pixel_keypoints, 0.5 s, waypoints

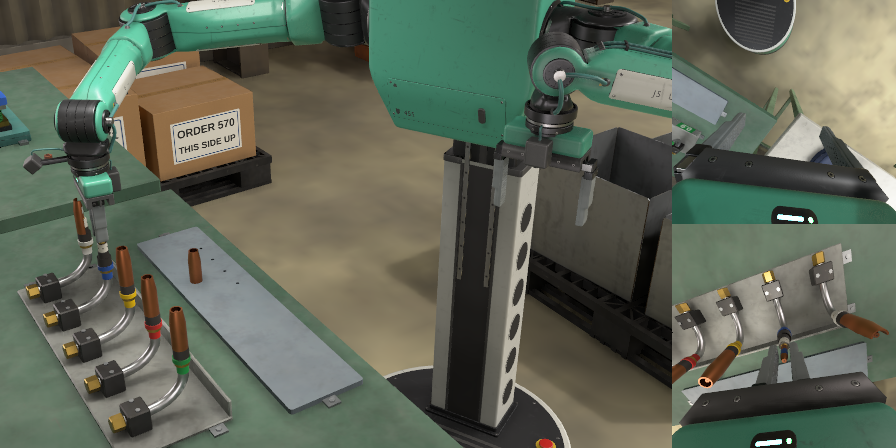R -417 14 1510, 1 88 47, -44 -42 80, 17. L 291 -26 1217, 1 88 47, 85 24 -46, 110. Base. Camera 884, -1 -88 -47

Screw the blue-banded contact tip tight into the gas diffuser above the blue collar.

R255418500275511509255509491 L710354500 B500500500
